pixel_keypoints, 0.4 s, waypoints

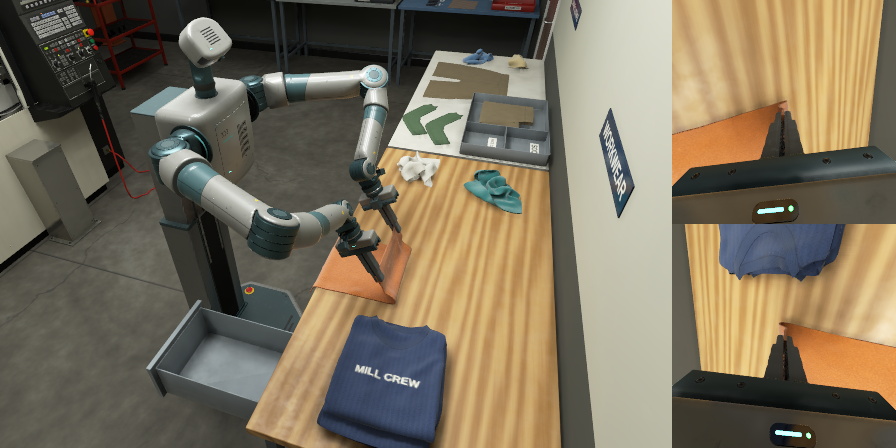R 135 168 1409, 50 77 41, -80 22 55, 4. L 216 18 1592, 49 76 42, 81 -22 -55, 3. Base. Camera 1941, -2 -77 -63

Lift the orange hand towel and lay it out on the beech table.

R508546528535582517526585522 L529477525553511515545515520 B500500500
